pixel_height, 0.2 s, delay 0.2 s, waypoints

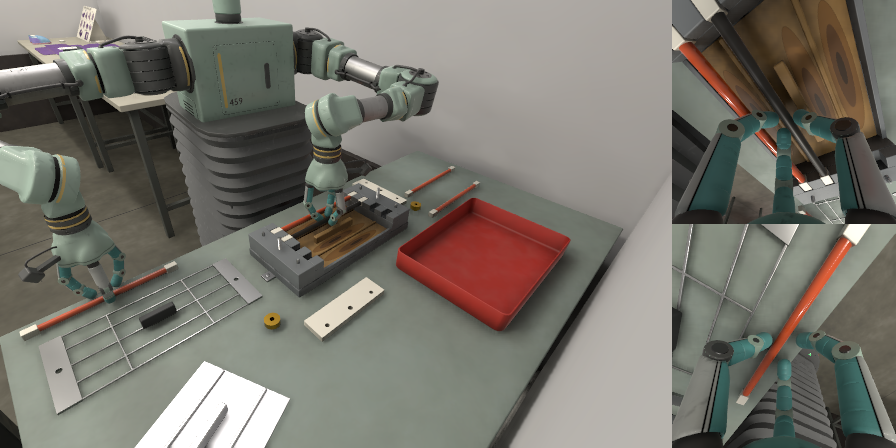R -431 505 474, 3 100 -3, -70 4 71, 32, tips 0 -24 147, 21 12 147, -21 12 146. L -9 466 689, 0 100 0, 69 0 -72, 17, tips 0 21 147, 13 -8 147, -12 -7 147. Base. Camera 525, 2 58 82, 100 -3 0

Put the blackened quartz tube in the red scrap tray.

R103288020500501501501t500500500i500500499m500500500 L325215058500499499492t500500500i494504500m503502499 B501500500
